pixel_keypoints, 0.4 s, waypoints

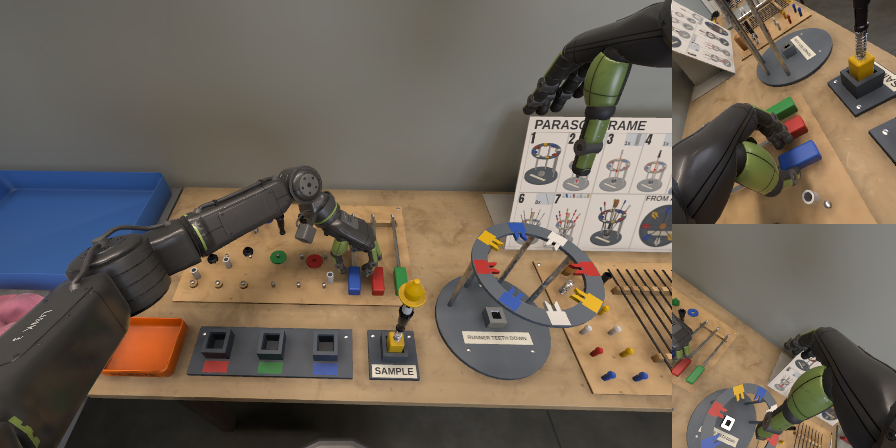R 252 -105 368, 0 66 75, 0 -75 66, 96, tips 15 -12 123, 21 106 124, 4 106 125, -13 107 122, -28 104 102. L 38 94 681, 0 78 63, -100 -1 1, 31, tips 15 -24 124, 24 -70 125, 6 -70 125, -10 -40 66, -21 -39 60. Base. Head 0 49. Camera 619, 0 -66 -75

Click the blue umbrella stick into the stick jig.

R789179499 L518508522507572519526572519t500498500i500502501m501502500r500500500l500500500
